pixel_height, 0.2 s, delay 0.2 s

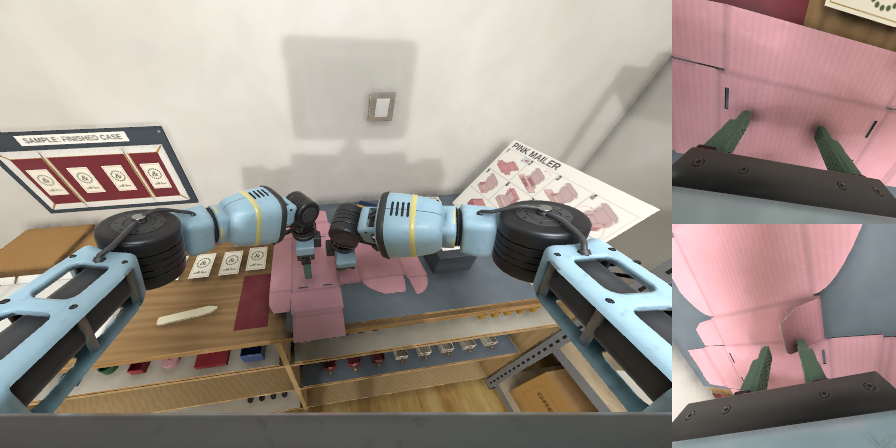R 14 515 425, -5 95 31, 12 32 -94, 36. L -89 550 448, 0 100 0, -13 0 99, 90. Base. Head 0 41. Camera 582, 0 66 75, 100 0 0

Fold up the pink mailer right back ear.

R334253121493500500500 L304245104501500500500 B500500500
